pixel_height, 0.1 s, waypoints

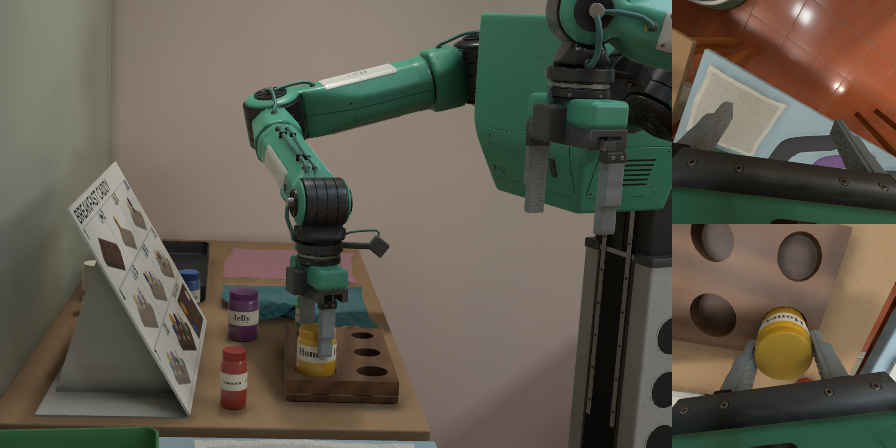R -9 469 1491, 1 100 0, 42 0 -91, 56. L 254 191 1102, 0 100 0, 42 0 -91, 110. Base. Camera 547, 1 19 98, 100 -4 0

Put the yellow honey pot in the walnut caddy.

R314348068500500501495 L566210356500500500500 B500500501
